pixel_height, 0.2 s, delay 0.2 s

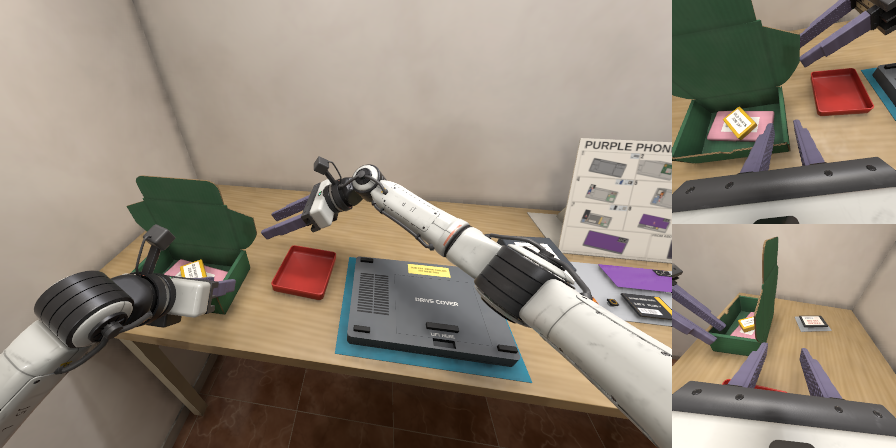R -152 388 497, -86 50 12, 14 0 99, 60. L -240 425 343, 10 71 70, 99 1 -14, 36. Base. Head -8 38. Camera 499, 0 62 79, 100 0 0

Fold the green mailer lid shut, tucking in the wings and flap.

R267225104500500500500 L225287048500500500481 B500500500 E500500
